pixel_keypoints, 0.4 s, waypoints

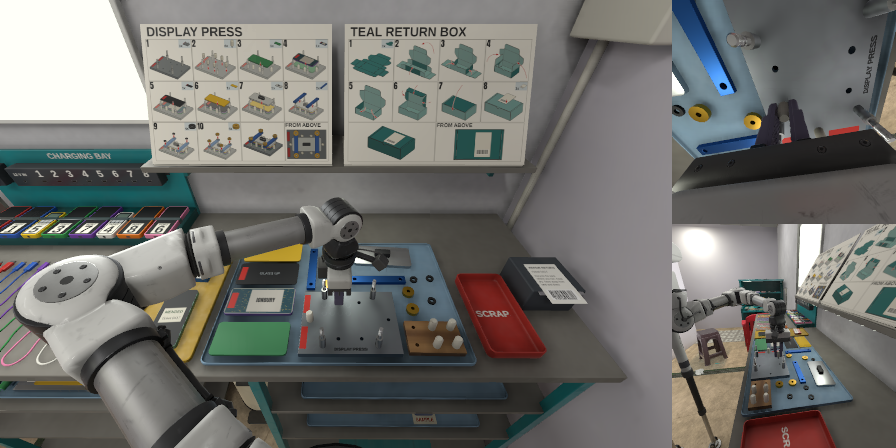R 7 168 630, 0 79 62, 0 62 -79, 15. Base. Head 0 38. Camera 564, 0 -79 -62

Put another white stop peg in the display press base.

R502560520502606511502619522 B500500500
